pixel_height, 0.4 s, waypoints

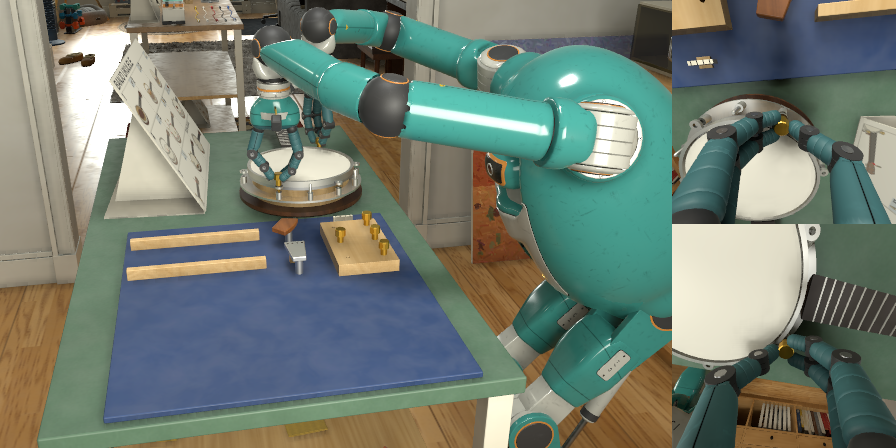R -34 479 1535, 0 100 0, -45 0 90, 7, tips 0 -13 145, 12 11 146, -12 11 146. L -110 480 1316, 1 100 0, -100 1 -6, 7, tips 0 13 145, 12 -11 146, -12 -12 146. Base. Camera 568, 0 41 91, 100 0 0

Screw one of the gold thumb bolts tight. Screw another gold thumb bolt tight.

R318135090501603500493t500512495i500494498m500493497 L277171088500603500493t500489495i500506497m500508497
